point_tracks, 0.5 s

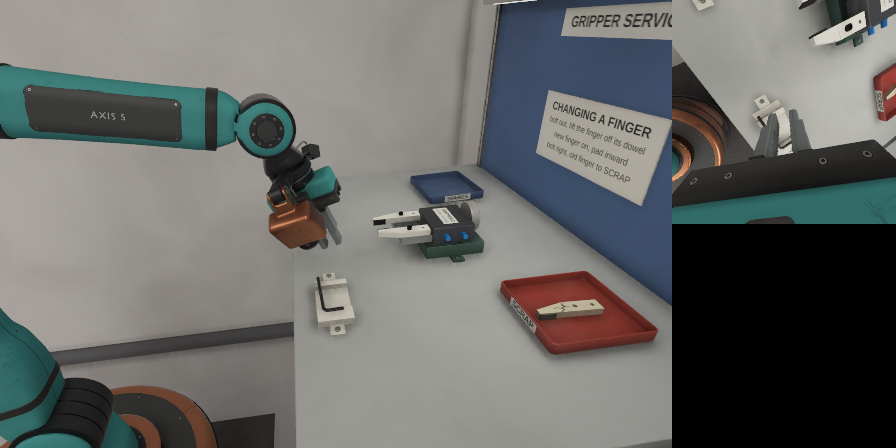R -11 26 657, 42 77 48, 90 -31 -29, 16. Base. Camera 1291, -6 -88 -47
0: (296.5, 181.8, 0.599)
1: (319.5, 240.6, 0.662)
2: (337.8, 234.4, 0.652)
base: (0.000, 0.000, 0.000)

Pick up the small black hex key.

0: (258.1, 223.8, 0.577)
1: (294.7, 278.6, 0.635)
2: (311.9, 267.5, 0.630)
